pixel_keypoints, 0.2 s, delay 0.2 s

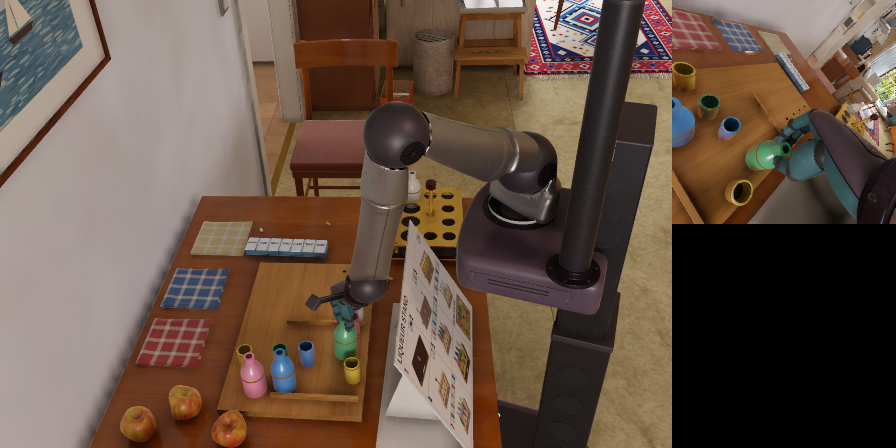R 21 213 1483, 7 79 61, -33 -56 76, 15, tips 15 33 124, 24 63 125, 6 62 125, -10 40 58, -21 40 53. Base. Camera 1200, -7 -79 -61

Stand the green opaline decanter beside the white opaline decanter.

R514518508518584511515576504t501517494i499491497m500492497r500502498l500501499 B500500500
